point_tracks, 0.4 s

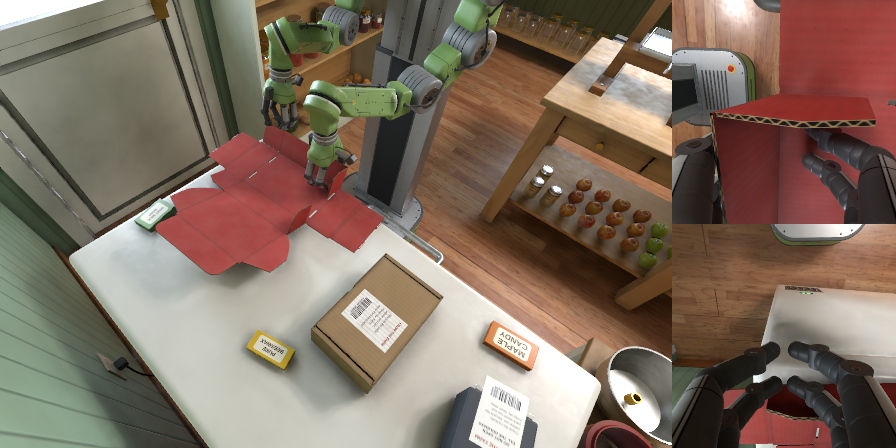R -173 -294 1064, -15 69 71, 80 50 -32, 6, tips 19 -10 146, 18 12 146, -18 10 147, -18 -10 147. L -28 -126 972, -1 55 84, -60 66 -45, 36, tips 18 26 146, 18 -26 147, -18 -26 147, -18 26 146. Base. Camera 1623, 5 -59 -81
0: (279.2, 87.6, 0.979)
1: (274.5, 124.0, 1.068)
2: (281.0, 127.5, 1.059)
3: (0.019, -0.010, 0.146)
4: (0.018, 0.012, 0.146)
5: (-0.018, 0.010, 0.147)
6: (-0.018, -0.010, 0.147)
10: (324.4, 145.7, 0.872)
11: (318.6, 183.7, 0.959)
12: (331.1, 171.5, 0.984)
13: (0.018, 0.026, 0.146)
14: (0.018, -0.026, 0.147)
15: (-0.018, -0.026, 0.147)
16: (-0.018, 0.026, 0.146)
base: (0.000, 0.000, 0.000)

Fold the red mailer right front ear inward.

0: (256.4, 88.8, 0.953)
1: (260.4, 129.8, 1.032)
2: (265.2, 131.4, 1.023)
3: (0.019, -0.004, 0.147)
4: (0.018, 0.004, 0.147)
5: (-0.018, 0.004, 0.147)
6: (-0.018, -0.005, 0.147)
10: (324.2, 146.4, 0.873)
11: (318.5, 184.3, 0.960)
12: (331.1, 171.9, 0.985)
13: (0.019, 0.026, 0.146)
16: (-0.018, 0.031, 0.147)
